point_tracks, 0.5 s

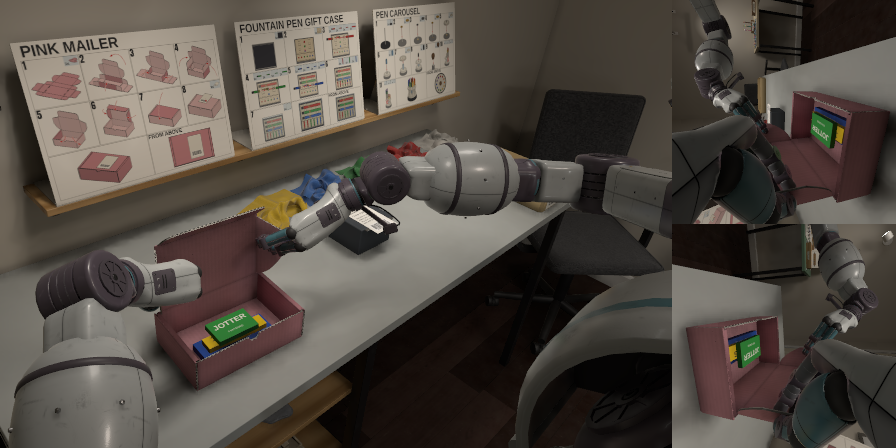R -121 35 1066, -74 25 63, -51 42 -75, 2, tips 21 47 152, 29 65 154, 6 73 152. L -294 107 911, -42 10 90, -89 16 -43, 0, tips 22 -44 152, 30 -62 153, 6 -66 152. Base. Camera 763, 10 -85 -52
0: (317.1, 226.0, 0.990)
1: (277.1, 238.3, 1.074)
2: (270.4, 243.2, 1.058)
3: (0.021, 0.047, 0.152)
4: (0.029, 0.065, 0.154)
5: (0.006, 0.073, 0.152)
10: (171.6, 286.5, 0.803)
11: (154.9, 287.6, 0.907)
12: (167.0, 285.0, 0.915)
13: (0.022, -0.044, 0.152)
14: (0.030, -0.062, 0.153)
15: (0.006, -0.066, 0.152)
base: (0.000, 0.000, 0.000)

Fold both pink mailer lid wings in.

0: (302.0, 248.0, 0.951)
1: (272.4, 248.4, 1.052)
2: (263.9, 251.7, 1.041)
3: (0.023, 0.058, 0.148)
4: (0.029, 0.055, 0.150)
5: (0.006, 0.074, 0.153)
10: (209.4, 289.0, 0.829)
11: (170.5, 290.8, 0.913)
12: (180.9, 286.0, 0.926)
13: (0.023, -0.057, 0.148)
14: (0.029, -0.053, 0.149)
15: (0.006, -0.065, 0.151)
